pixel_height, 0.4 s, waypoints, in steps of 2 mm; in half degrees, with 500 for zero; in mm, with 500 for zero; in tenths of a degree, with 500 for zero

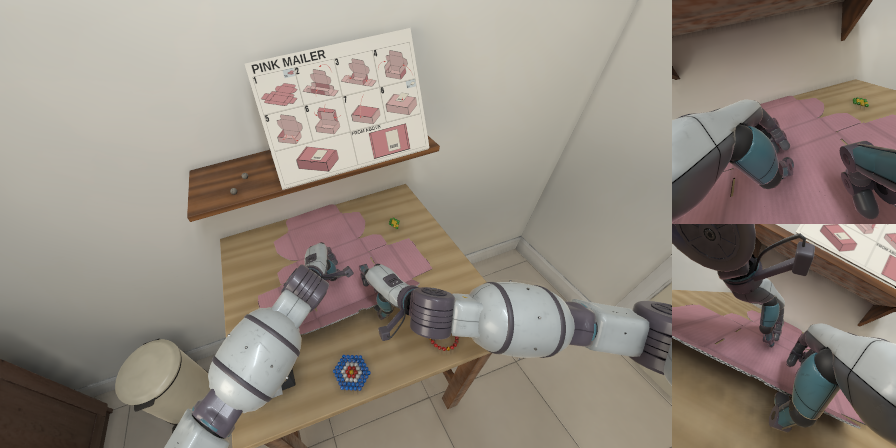R 20 742 443, -24 94 24, -35 -31 88, 30, tips 24 23 133, 25 93 135, 9 54 93. L -85 750 546, 29 91 28, 33 18 -93, 18, tips 25 -44 149, 30 -81 154, 6 -84 152. Base. Camera 1551, -8 71 70, 99 11 0

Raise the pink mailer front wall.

R364278414491500497499t500501500i500501501m500500500 L335273388496500498511t496512503i500500500m499502502 B500500500
